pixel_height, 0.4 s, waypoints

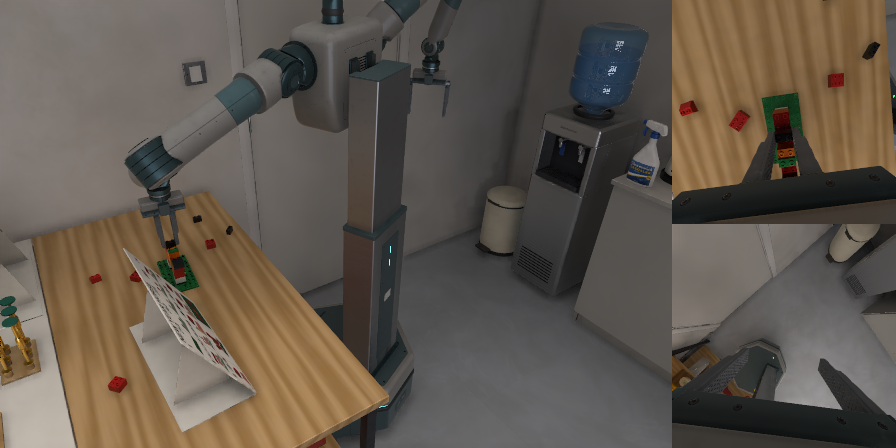R 362 704 1976, 0 100 0, 96 0 -26, 128. L -537 913 1354, 0 100 0, 88 0 47, 30. Base. Camera 1030, 0 53 85, 100 0 0

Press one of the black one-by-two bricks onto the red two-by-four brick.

R425111326 L169242113500500500470 B500500500
